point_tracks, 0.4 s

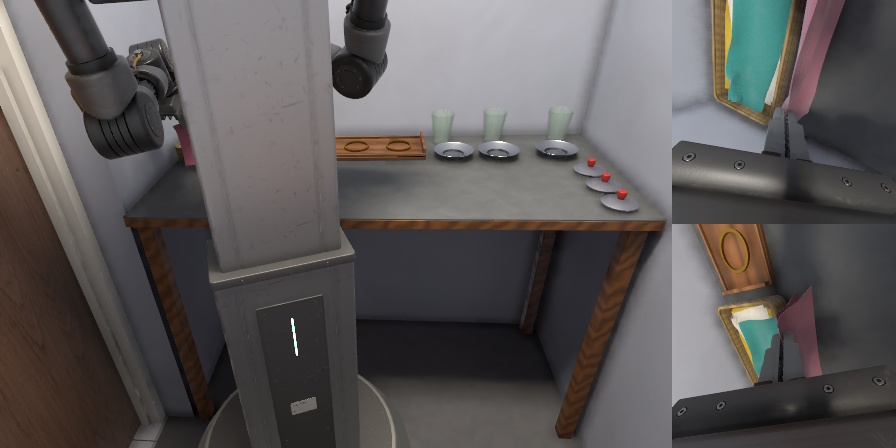R -207 -257 1146, 10 49 86, -6 87 -49, 2. L -385 -260 1165, 9 50 86, -7 87 -49, 2. Base. Camera 511, -5 -85 -52
0: (240.9, 86.7, 1.042)
1: (254.6, 119.1, 1.151)
2: (253.3, 125.6, 1.140)
10: (167.3, 87.9, 1.062)
11: (185.5, 126.2, 1.160)
12: (187.5, 119.8, 1.171)
base: (0.000, 0.000, 0.000)

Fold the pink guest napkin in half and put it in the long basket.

0: (233.8, 89.1, 1.069)
1: (247.2, 121.9, 1.176)
2: (246.0, 127.6, 1.166)
10: (162.0, 90.8, 1.088)
11: (179.6, 128.5, 1.184)
12: (181.4, 122.9, 1.195)
